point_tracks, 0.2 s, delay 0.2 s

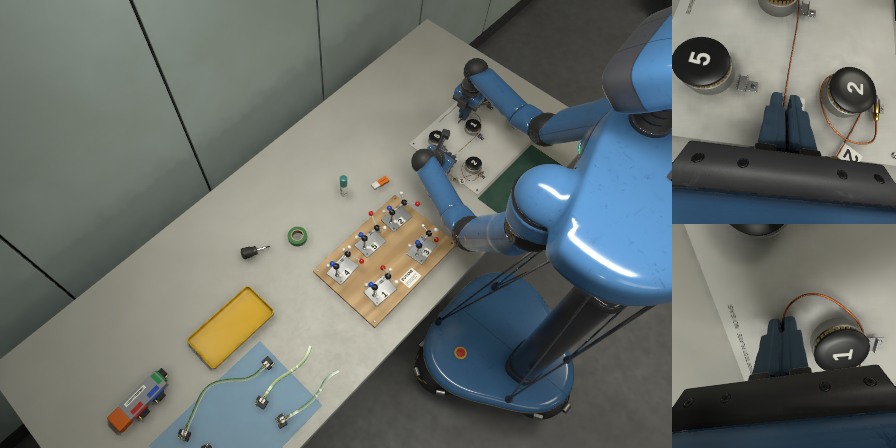R 454 -386 2006, 3 47 88, 76 56 -33, 5. L 385 -223 1911, 53 -14 84, 72 60 -35, 7. Base. Camera 1608, -3 -48 -88
0: (469.1, 91.0, 1.900)
1: (460.2, 112.3, 2.010)
2: (466.0, 115.7, 2.002)
10: (435.5, 158.5, 1.810)
11: (452.1, 159.1, 1.906)
12: (445.8, 154.6, 1.915)
base: (0.000, 0.000, 0.000)

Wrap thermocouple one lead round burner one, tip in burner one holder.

0: (470.9, 90.4, 1.904)
1: (460.8, 110.2, 2.017)
2: (468.7, 116.6, 2.003)
10: (434.6, 159.1, 1.809)
11: (450.5, 159.1, 1.906)
12: (445.8, 155.8, 1.913)
